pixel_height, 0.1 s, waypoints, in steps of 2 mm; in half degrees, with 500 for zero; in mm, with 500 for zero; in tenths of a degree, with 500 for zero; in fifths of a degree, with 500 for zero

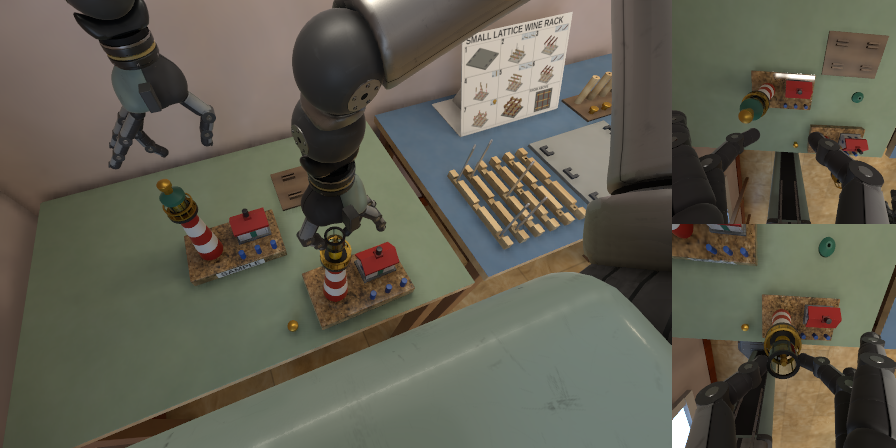R -1 447 263, 3 100 2, 86 -3 50, 30, tips 0 -26 145, 23 89 140, 0 22 146, -23 78 145. L -260 366 397, -1 100 0, 93 1 36, 55, tips 0 37 145, 23 -102 129, 0 -36 147, -23 -103 129. Base. Head -21 57. Camera 1531, 0 84 54, 100 0 0

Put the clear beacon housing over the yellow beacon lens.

R335236539500501499485t500510497i500501500m500486496r500500500 L182142582500500500501t500501500i500500500m500500500r500501501 B500500500
